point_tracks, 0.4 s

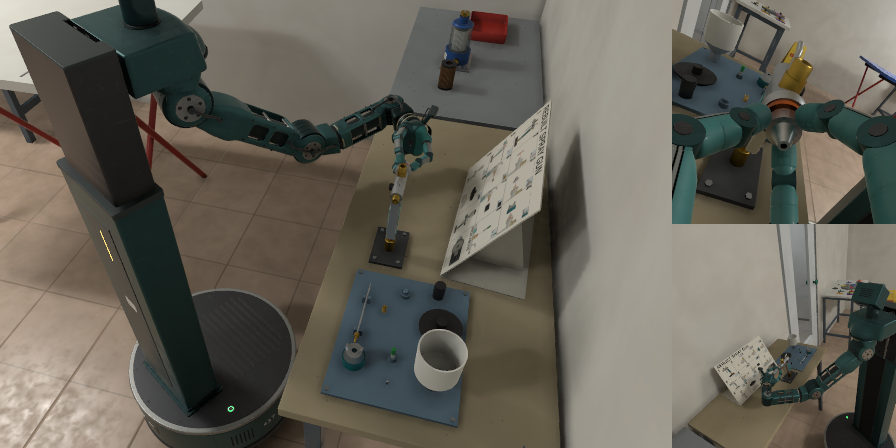R 163 -140 1235, -25 68 -69, -97 -15 20, 20, tips 0 -19 152, 15 9 152, -16 9 153. Base. Camera 1735, 2 -71 -70
0: (411.4, 135.2, 1.318)
1: (412.3, 164.8, 1.231)
2: (395.5, 162.6, 1.239)
3: (0.000, -0.019, 0.152)
4: (0.015, 0.009, 0.152)
5: (-0.016, 0.009, 0.153)
base: (0.000, 0.000, 0.000)

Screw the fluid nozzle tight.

0: (411.5, 135.2, 1.317)
1: (412.3, 168.1, 1.237)
2: (395.6, 159.2, 1.232)
3: (0.000, -0.022, 0.152)
4: (0.018, 0.010, 0.152)
5: (-0.019, 0.011, 0.153)
